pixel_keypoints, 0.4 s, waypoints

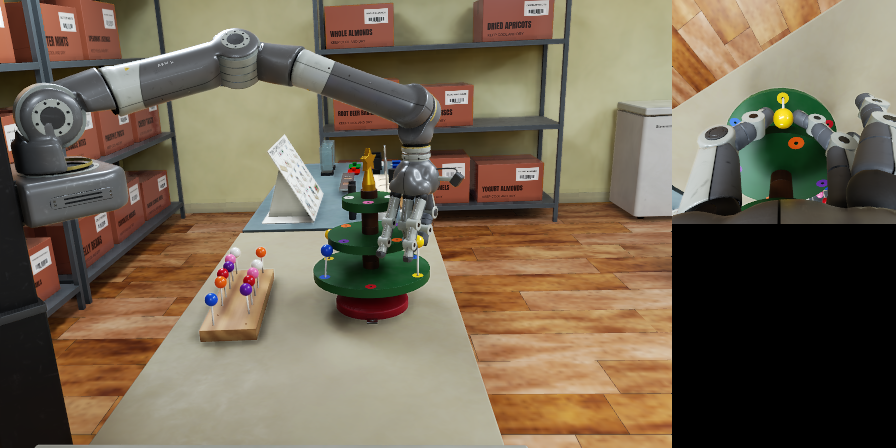R 177 33 1267, 5 96 26, -57 25 -78, 23, tips 0 -25 176, 30 100 174, 0 21 178, -30 104 173. Base. Camera 580, -4 -96 -28

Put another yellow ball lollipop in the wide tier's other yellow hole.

R579449503583527498577532507t500506498i500501500m500492497r500506496 B500500500
